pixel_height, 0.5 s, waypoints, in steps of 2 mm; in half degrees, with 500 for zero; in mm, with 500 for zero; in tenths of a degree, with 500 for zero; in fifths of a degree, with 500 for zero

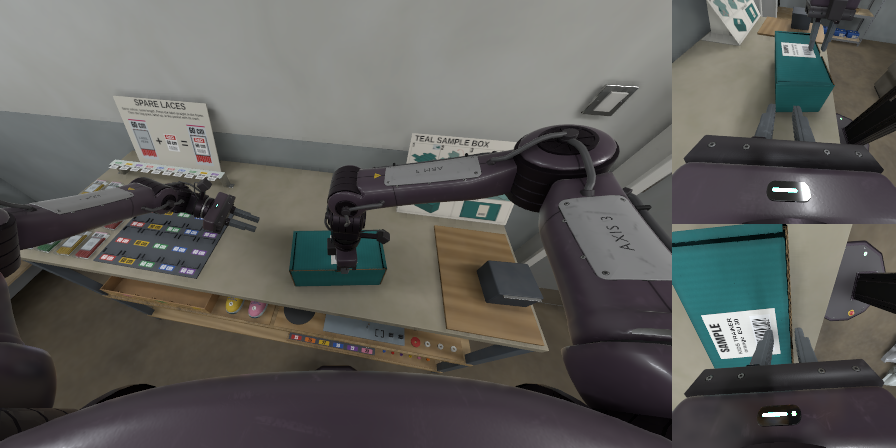R 24 570 298, 0 100 1, 4 1 -100, 30. L -248 534 413, 88 47 -7, -7 0 -100, 24. Base. Head 0 52. Camera 1551, 0 79 61, 100 0 0

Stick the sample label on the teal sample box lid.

R343264488501500500500 L252223509500500500500 B500500500
